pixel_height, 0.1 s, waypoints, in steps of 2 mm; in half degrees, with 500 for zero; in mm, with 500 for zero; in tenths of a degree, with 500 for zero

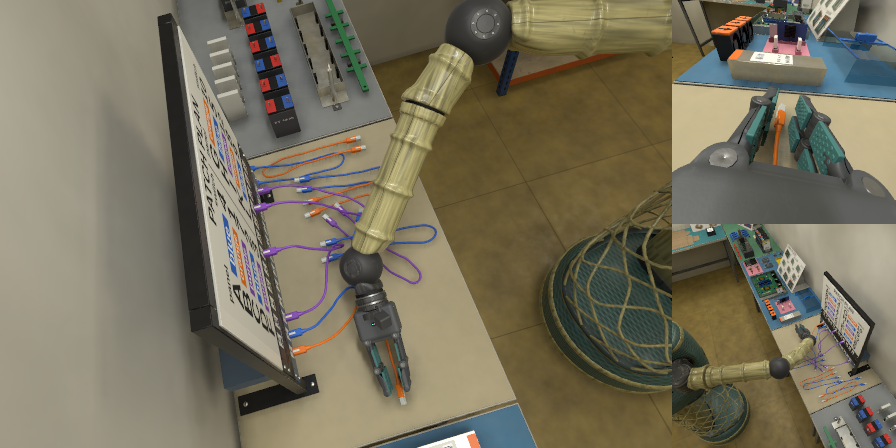R 10 902 122, 24 35 -90, -96 19 -19, 25. Base. Camera 1757, -10 88 46, 99 12 0

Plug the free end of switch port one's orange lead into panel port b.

R395380428500500500475 B500500500
